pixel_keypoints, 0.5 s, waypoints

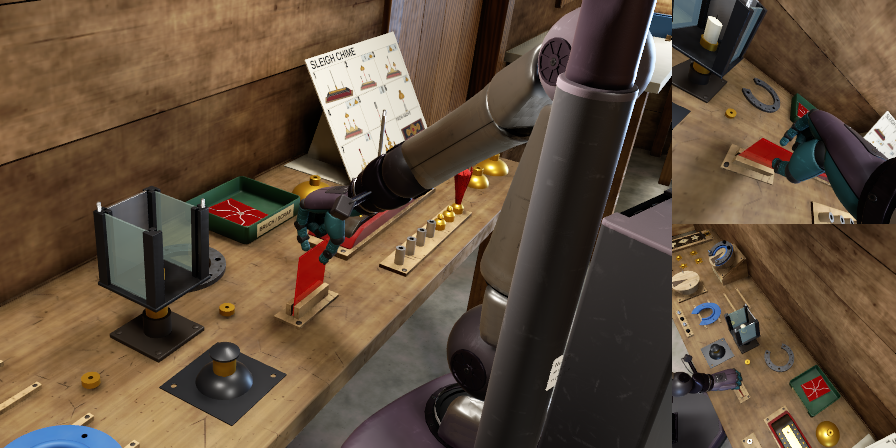R -33 41 1110, -18 80 58, -75 -49 44, 12, tips 15 28 124, 15 66 125, 6 44 74, -10 40 66, -22 39 59. Camera 665, 8 -88 -46

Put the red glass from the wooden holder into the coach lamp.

R492443500484543502473531498t500505500i500494500m500499500r500500500l500500500
